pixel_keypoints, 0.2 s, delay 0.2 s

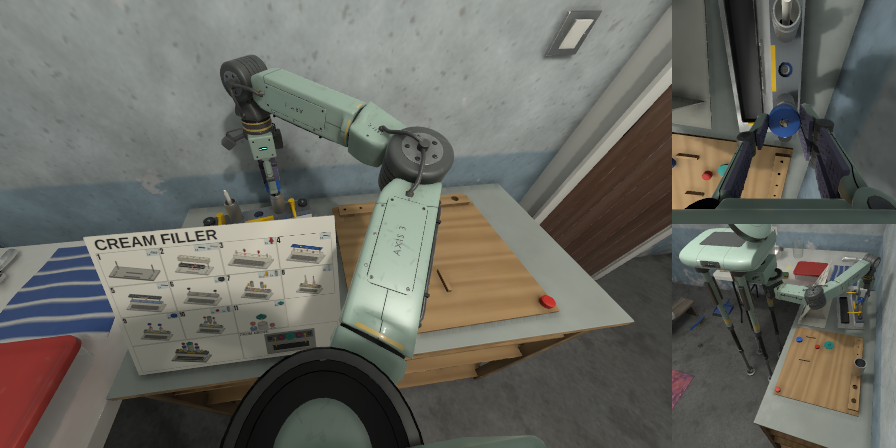R -174 -114 629, 0 68 73, -30 -70 65, 39. Base. Head -7 47. Camera 1342, 0 -68 -73

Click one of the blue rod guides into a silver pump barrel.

R425375500436441520434434480 B500500500 E501500
